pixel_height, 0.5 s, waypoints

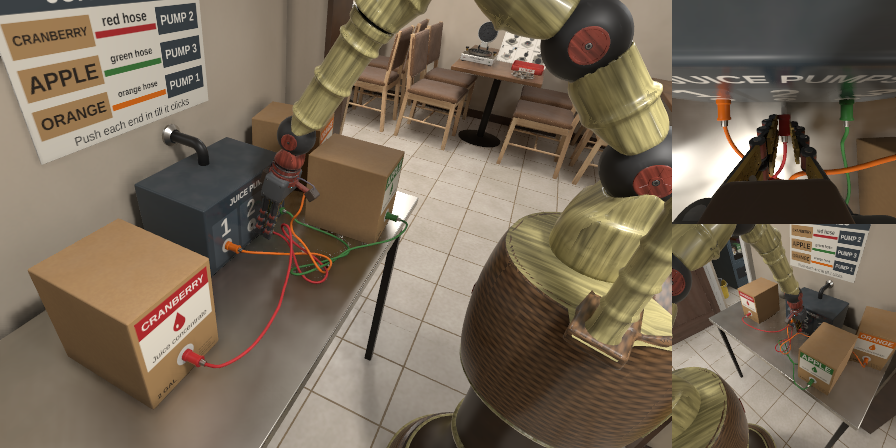R -117 616 829, -24 96 11, 40 -1 92, 18. Base. Camera 686, 5 58 81, 100 -9 0

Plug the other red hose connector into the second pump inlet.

R264224071500499501482 B500500500
